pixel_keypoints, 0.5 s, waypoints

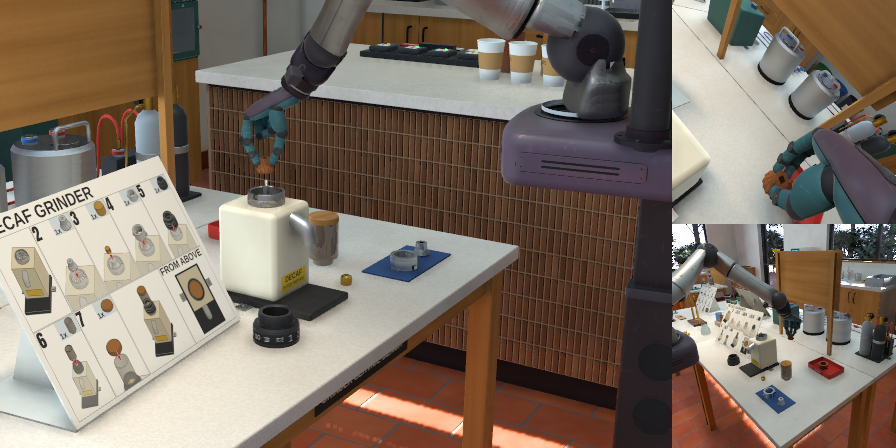R -131 -124 1945, 0 95 30, -96 -8 26, 15, tips 15 31 124, 24 60 126, 6 61 125, -10 42 56, -22 42 51. Base. Camera 675, 1 -95 -30

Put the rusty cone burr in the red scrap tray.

R427357601432444599425441600t502512496i499492498m500495498r500500501l500500500 B500500500
